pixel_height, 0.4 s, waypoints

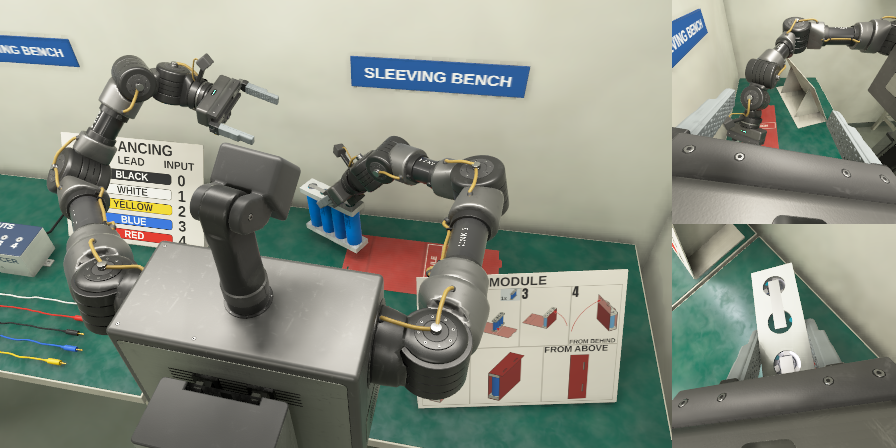R -74 1015 1088, -51 75 42, 65 2 76, 49. L -196 699 999, 91 24 -33, -37 16 -91, 110. Base. Camera 1185, -4 71 70, 100 6 0

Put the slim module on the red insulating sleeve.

R368202185498550495490 L259118486500500500500 B500500500
